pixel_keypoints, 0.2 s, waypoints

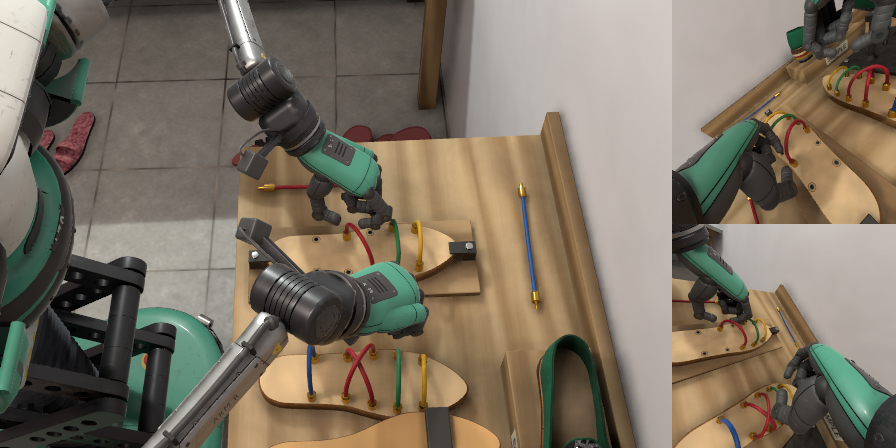R 45 110 900, 3 54 84, 80 -52 31, 8, tips 17 31 106, 18 63 108, 6 43 74, -10 41 66, -21 39 59. L 18 3 1052, 4 68 73, -97 -15 20, 11, tips 17 -29 107, 17 -66 107, 6 -43 74, -10 -40 66, -22 -40 58. Base. Camera 1813, -3 -54 -84

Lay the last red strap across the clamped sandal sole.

R541567500527658500551633501t500500500i500499500m500500500r500500500l499500500 L513380499502480500528486498t500500500i500500500m500500500r500500500l501501501 B500500500
